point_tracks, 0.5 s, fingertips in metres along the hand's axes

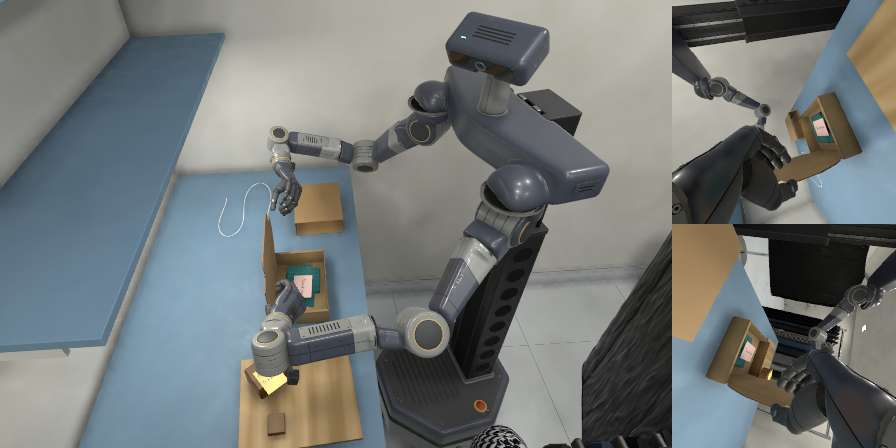R -172 -46 1326, -42 88 -21, 86 32 -41, 24, tips 15 27 124, 21 66 126, 4 66 125, -12 67 122, -27 69 109. L -144 192 1058, -54 -6 84, -76 46 -45, 23, tips 15 -28 124, 21 -66 125, 4 -66 125, -12 -67 121, -28 -69 109. Base. Camera 1026, -3 -74 -67
0: (295.7, 173.7, 1.351)
1: (272.5, 205.5, 1.335)
2: (284.1, 209.9, 1.317)
3 thumb: (0.015, 0.027, 0.124)
4 index: (0.021, 0.066, 0.126)
5 middle: (0.004, 0.066, 0.125)
6 ring: (-0.012, 0.067, 0.122)
7 little: (-0.027, 0.069, 0.109)
10: (298.7, 313.9, 0.957)
11: (268.0, 307.0, 1.048)
12: (282.8, 297.3, 1.068)
13 thumb: (0.015, -0.028, 0.124)
14 index: (0.021, -0.066, 0.125)
15 middle: (0.004, -0.066, 0.125)
16 ring: (-0.012, -0.067, 0.121)
17 little: (-0.028, -0.069, 0.109)
base: (0.000, 0.000, 0.000)

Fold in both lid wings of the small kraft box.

0: (291.5, 181.1, 1.344)
1: (268.1, 213.1, 1.327)
2: (279.8, 217.6, 1.310)
4 index: (0.021, 0.065, 0.125)
10: (292.4, 309.5, 0.982)
11: (263.0, 303.0, 1.073)
12: (277.7, 293.8, 1.093)
